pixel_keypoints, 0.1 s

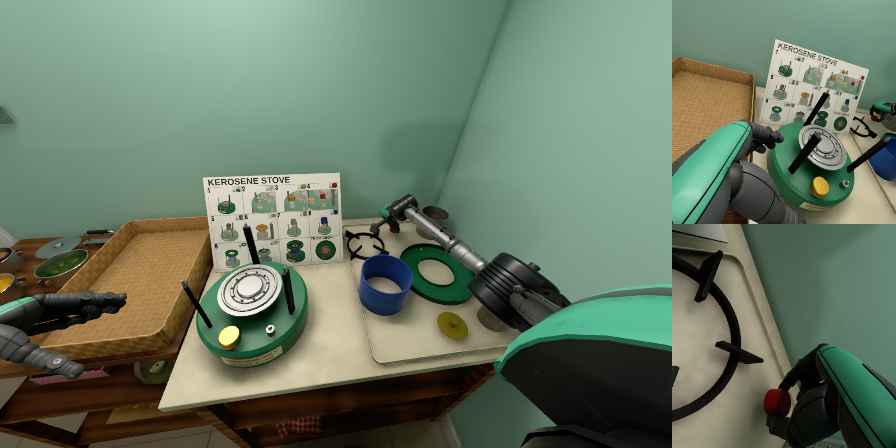R 220 11 859, 41 57 71, -41 -58 71, 15, tips 15 25 124, 15 65 125, 7 44 67, -10 40 60, -21 40 54. L -357 158 334, 77 37 51, 29 51 -81, 96, tips 15 12 123, 21 -106 124, 4 -106 125, -13 -107 122, -28 -104 102. Base. Head -23 35. Camera 580, 2 -79 -61

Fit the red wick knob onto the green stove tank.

R544468460554499477549494464t501521494i503480493m500500497r500500499l500501498 L138637499 B500500500
